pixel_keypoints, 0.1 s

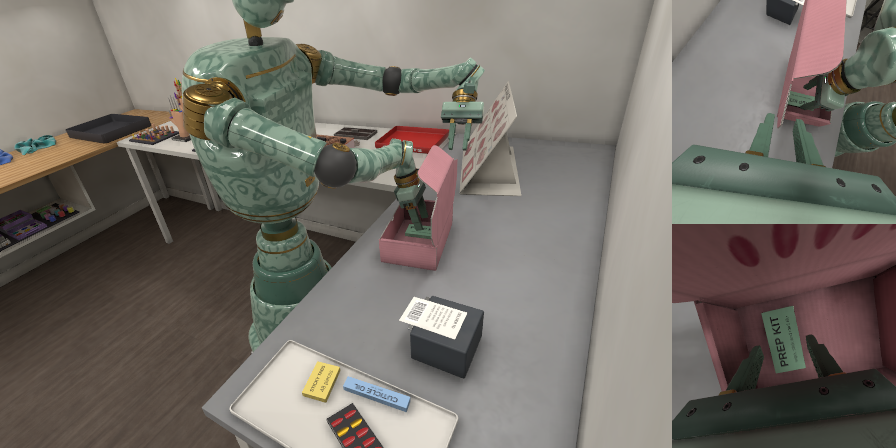R 248 -12 1146, 37 85 38, -40 52 -76, 60. L 347 -223 1124, -15 99 -6, -91 -12 39, 27. Base. Camera 671, -13 -84 -52

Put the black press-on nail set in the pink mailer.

R566418474583465475575485474 L626321500 B500500500
